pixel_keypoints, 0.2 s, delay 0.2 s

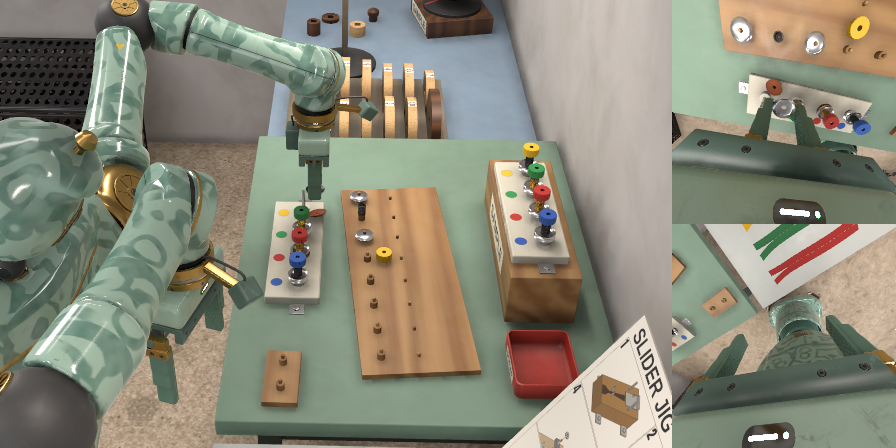R -162 147 1095, -1 79 61, -32 57 -75, 110. L -34 -63 1588, -1 79 61, -2 61 -79, 31. Base. Camera 1014, 1 -79 -61

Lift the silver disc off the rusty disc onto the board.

R347572500 L513402460512507466512487458 B500500500
